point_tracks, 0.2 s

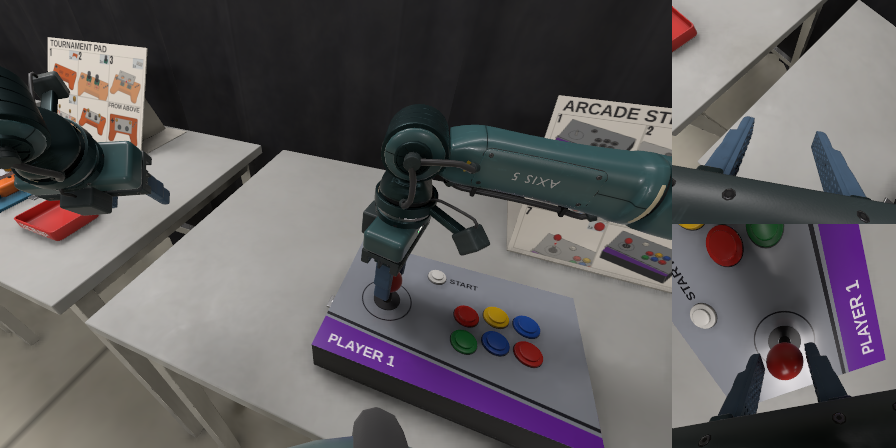R 78 78 446, -1 76 65, -53 55 -65, 42. L -281 -38 437, -8 21 97, 99 -8 10, 60. Base. Camera 455, 0 -76 -65
0: (401.6, 211.6, 0.368)
1: (398.0, 263.6, 0.466)
2: (379.9, 292.1, 0.426)
10: (71.7, 162.0, 0.320)
11: (165.0, 194.2, 0.441)
12: (104.7, 198.3, 0.433)
base: (0.000, 0.000, 0.000)

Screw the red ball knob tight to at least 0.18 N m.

0: (401.7, 211.5, 0.368)
1: (392.9, 271.5, 0.454)
2: (385.7, 282.8, 0.438)
10: (71.6, 161.8, 0.320)
11: (165.1, 194.1, 0.441)
12: (104.9, 198.2, 0.433)
